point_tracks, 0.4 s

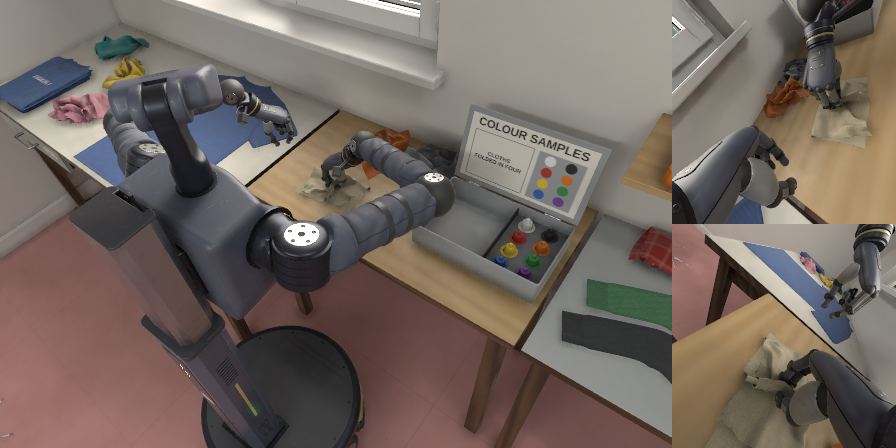R 1 -114 1429, 10 65 75, -80 -39 45, 0, tips 17 44 120, 23 59 124, 7 57 123, -10 40 58, -21 40 52. L -166 -257 1464, 13 66 74, -97 24 -5, 9, tips 15 -30 124, 15 -64 125, 6 -44 74, -10 -40 66, -21 -39 59. Base. Camera 1006, -11 -66 -75
0: (330.9, 155.4, 1.339)
1: (337.9, 186.6, 1.425)
2: (332.6, 184.3, 1.434)
3: (0.017, 0.044, 0.120)
4: (0.023, 0.059, 0.124)
5: (0.007, 0.057, 0.123)
6: (-0.010, 0.040, 0.058)
7: (-0.021, 0.040, 0.052)
10: (273.0, 108.0, 1.375)
11: (277.1, 141.4, 1.464)
12: (286.2, 139.2, 1.465)
13: (0.015, -0.030, 0.124)
14: (0.015, -0.064, 0.125)
15: (0.006, -0.044, 0.074)
16: (-0.010, -0.040, 0.066)
17: (-0.021, -0.039, 0.059)
base: (0.000, 0.000, 0.000)

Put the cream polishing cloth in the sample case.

0: (330.7, 154.8, 1.338)
1: (337.8, 186.1, 1.423)
2: (332.5, 183.7, 1.432)
3: (0.018, 0.061, 0.113)
4: (0.021, 0.046, 0.120)
5: (0.005, 0.046, 0.119)
6: (-0.011, 0.042, 0.056)
7: (-0.021, 0.041, 0.051)
10: (273.0, 108.0, 1.375)
11: (277.2, 141.4, 1.464)
12: (286.2, 139.2, 1.465)
base: (0.000, 0.000, -0.001)
